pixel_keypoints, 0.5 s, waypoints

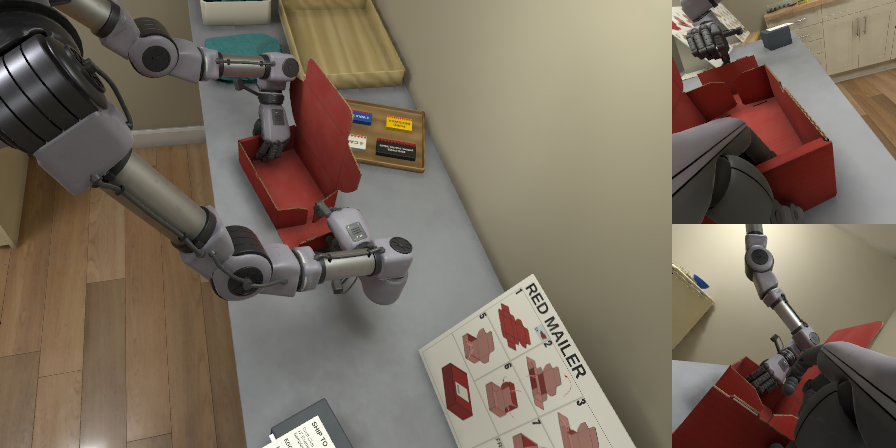R -26 3 1123, -41 -7 91, -26 -95 -19, 29, tips 16 16 109, 24 77 109, 5 44 74, -11 40 66, -27 38 60. L -204 -178 1305, -42 63 65, -46 -77 45, 4, tips 16 -32 124, 21 -50 125, 5 -51 123, -11 -51 118, -29 -50 109. Base. Camera 986, 12 -58 -80

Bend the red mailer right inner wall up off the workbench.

R508539467485536469481509467t499500500i500500500m500499501r500500500l500500500 L434348506416397503419403506t501479492i499509496m500503499r500497502l500502500 B500500500
